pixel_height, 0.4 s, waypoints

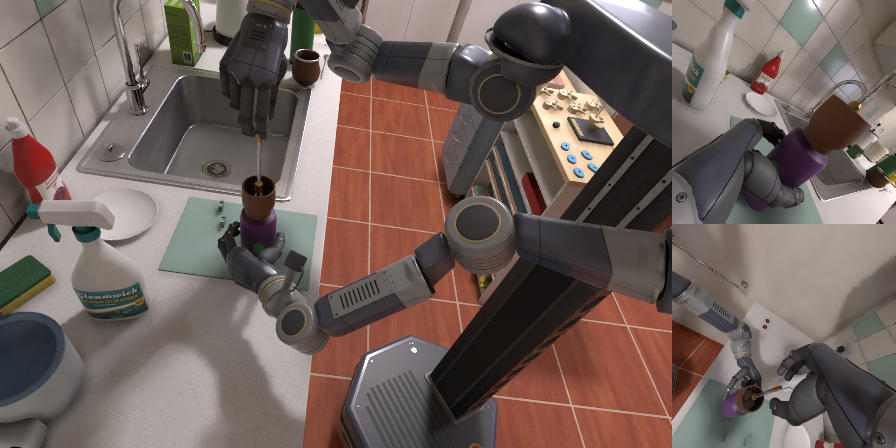R -56 373 535, -1 100 0, -22 0 -98, 34, tips 15 23 124, 24 71 125, 6 71 125, -10 40 66, -21 39 60. L -62 627 526, 7 24 97, 100 0 -8, 70, tips 15 -3 125, 25 -88 125, 7 -89 126, -10 -43 56, -22 -42 51. Base. Camera 720, 11 73 67, 99 -14 0

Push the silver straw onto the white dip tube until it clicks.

R301112372500500500501t499500500i501501500m500500500r500500499l501500499 L250247113500500500518t500509500i499491500m500491500r500502507l500502505
